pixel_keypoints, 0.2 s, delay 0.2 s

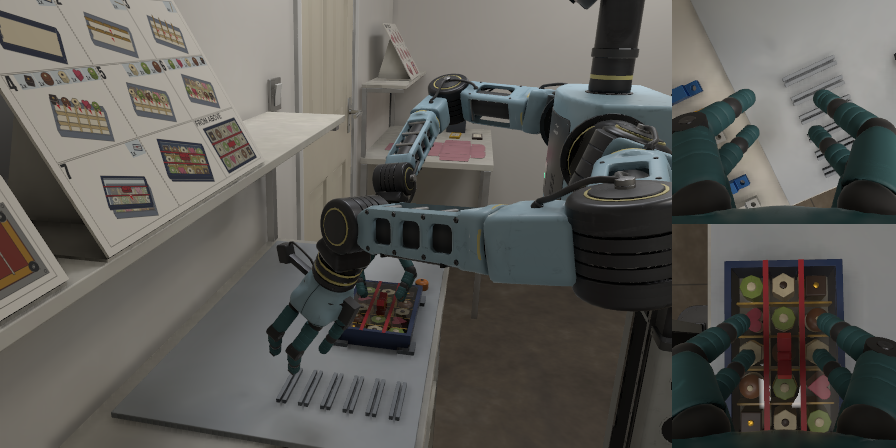R 85 126 1094, -13 96 -23, -97 -8 23, 55, tips 19 -36 131, 19 35 131, -19 36 131, -19 -36 131. L -48 170 814, -33 77 54, 62 -25 74, 48, tips 19 32 131, 19 -32 131, -19 -32 131, -19 32 131. Base. Camera 1364, 1 -95 -32

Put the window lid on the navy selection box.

R555451519567543520531538518t500500500i500500500m500500500r500500500 L493589500481665502447697498i500499500m500500499r500500499 B500500500
